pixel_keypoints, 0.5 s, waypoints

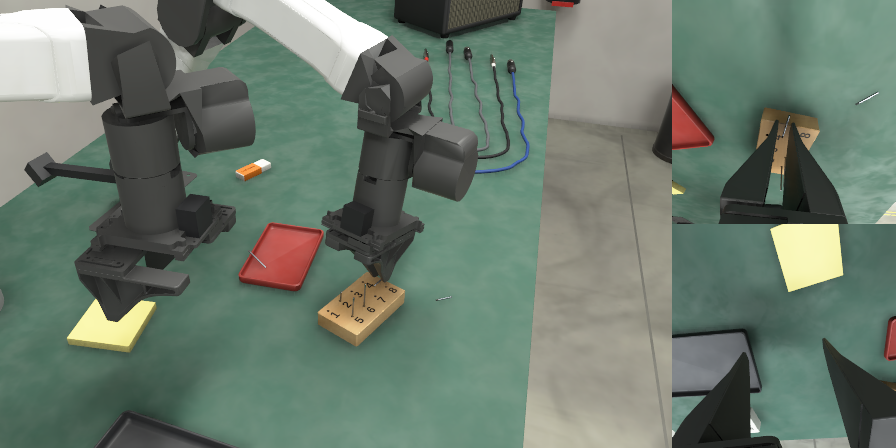R -206 64 623, 0 84 54, 26 -52 81, 75. L 59 59 777, -14 89 43, 79 36 -49, 13. Camera 523, 1 -82 -57

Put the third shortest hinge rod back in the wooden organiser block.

R273438500271637500320553500 L561431495556571495533556494
